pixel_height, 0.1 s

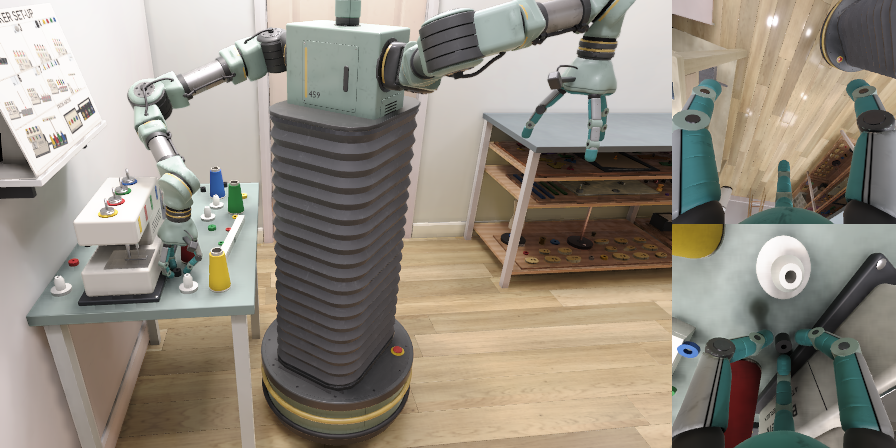R -387 680 1036, -14 99 -2, -98 -14 -13, 30, tips 0 -23 147, 20 11 146, -20 11 147. L 457 259 876, 0 100 0, -85 0 53, 142, tips 0 82 147, 71 -41 147, -71 -41 147. Base. Camera 698, 2 46 89, 100 -3 0

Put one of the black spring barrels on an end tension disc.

R176268019500500500491t500504500i496498500m504497500 L571139440500500500500 B500500500
